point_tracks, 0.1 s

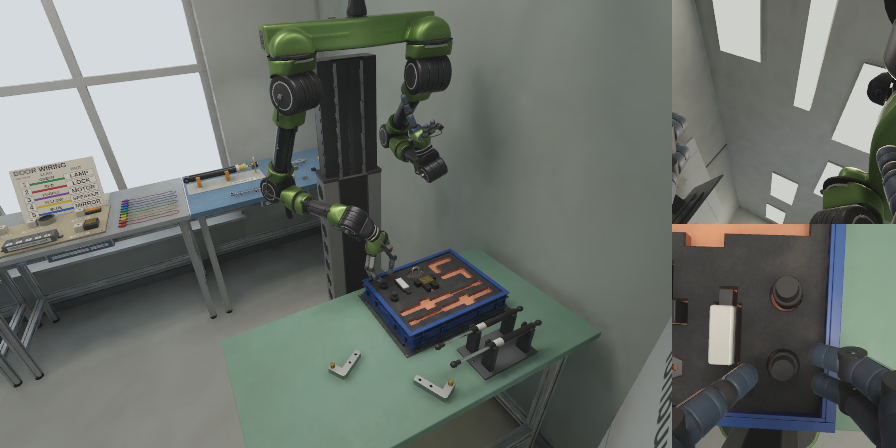R 165 173 1252, 22 94 27, -84 33 -43, 36, tips 0 -27 146, 12 26 147, -12 26 146. L 249 -347 1120, -29 -47 -83, -41 -73 55, 126, tips 0 75 145, 12 -74 147, -12 -74 147. Base. Camera 930, -7 -86 -51
0: (376.0, 241.2, 1.219)
1: (388.9, 270.0, 1.264)
2: (376.2, 276.3, 1.240)
3: (0.000, -0.027, 0.146)
4: (0.012, 0.026, 0.147)
5: (-0.012, 0.026, 0.146)
10: (418.9, 136.8, 1.220)
11: (403.1, 98.2, 1.160)
12: (428.2, 124.5, 1.080)
13: (0.000, 0.075, 0.145)
14: (0.012, -0.074, 0.147)
15: (-0.012, -0.074, 0.147)
base: (0.000, 0.000, 0.000)

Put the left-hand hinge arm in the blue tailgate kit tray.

0: (371.2, 241.0, 1.221)
1: (387.5, 271.5, 1.244)
2: (373.8, 277.3, 1.223)
5: (-0.012, 0.027, 0.146)
10: (418.7, 136.7, 1.220)
11: (402.9, 98.1, 1.160)
12: (428.0, 124.4, 1.080)
